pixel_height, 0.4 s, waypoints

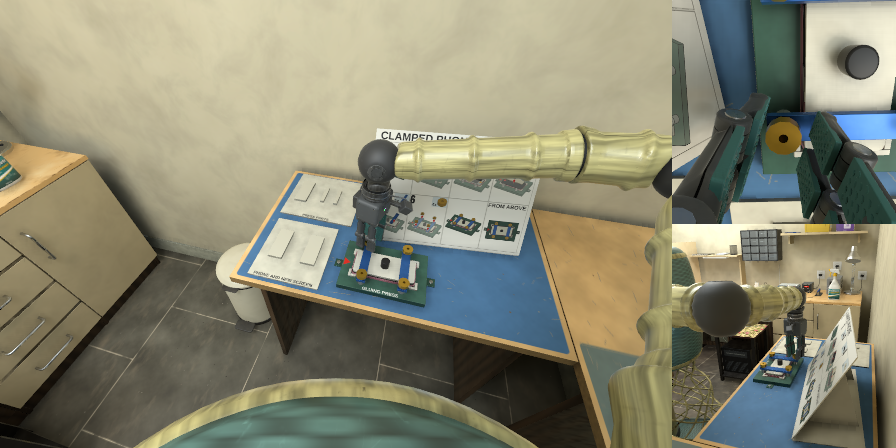R 88 555 490, 0 100 0, -55 0 -84, 33. Base. Head 0 46. Camera 622, 0 72 70, 100 0 0

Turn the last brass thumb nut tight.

R369237067500569500483 B500500500
